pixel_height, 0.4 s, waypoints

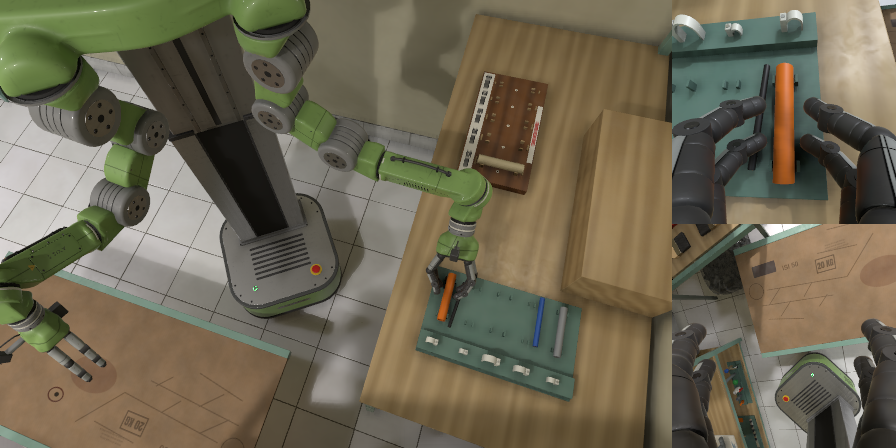R -642 957 140, 6 95 -29, -84 21 50, 126, tips 18 -74 147, 18 74 147, -18 74 147, -18 -74 147. L 201 1055 296, -14 71 -69, -93 14 33, 31, tips 18 24 147, 18 -23 147, -18 -23 147, -18 23 146. Base. Camera 1094, -6 91 41, 100 7 0

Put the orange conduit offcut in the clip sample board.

R073352137 L447288034500500500499t500498500i500502500m500502500r500500501 B500500500
